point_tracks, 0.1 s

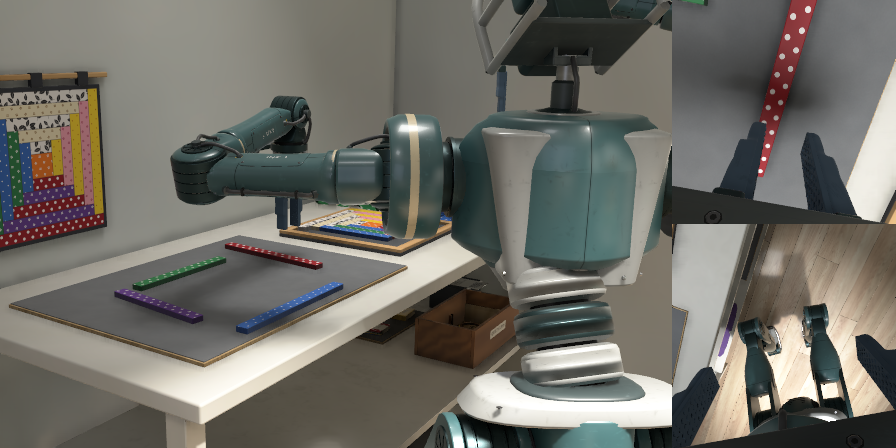R 360 -212 1421, -1 97 22, 100 1 2, 110. L -91 -5 1511, -2 97 23, 58 -17 80, 30. Base. Camera 419, 1 -97 -22
0: (538.2, 38.0, 1.394)
1: (497.9, 105.6, 1.420)
2: (569.1, 106.4, 1.423)
10: (288.2, 158.6, 1.484)
11: (295.8, 218.2, 1.531)
12: (279.7, 222.6, 1.491)
base: (0.000, 0.000, 0.000)

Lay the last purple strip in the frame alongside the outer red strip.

0: (538.2, 38.0, 1.394)
1: (497.9, 105.6, 1.420)
2: (569.1, 106.3, 1.423)
10: (270.5, 162.8, 1.437)
11: (279.1, 224.1, 1.483)
12: (261.7, 228.8, 1.444)
